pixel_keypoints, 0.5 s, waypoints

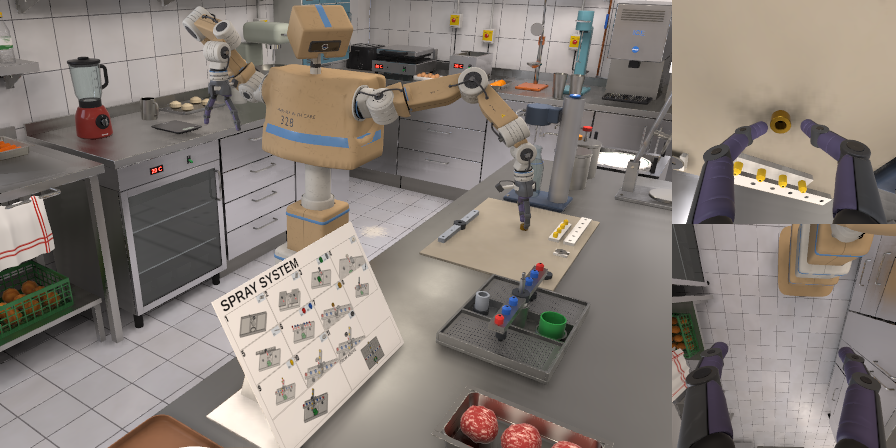R -387 -342 1986, -1 92 40, 83 23 -51, 126, tips 0 -74 146, 0 74 147. L 608 -8 1886, 14 91 39, 8 -40 91, 38, tips 0 28 146, 0 -27 147. Base. Camera 774, 1 -92 -40

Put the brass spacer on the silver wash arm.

R384296500371344500402353500 L685446502684494499687502504t500497500i500503500 B499500500
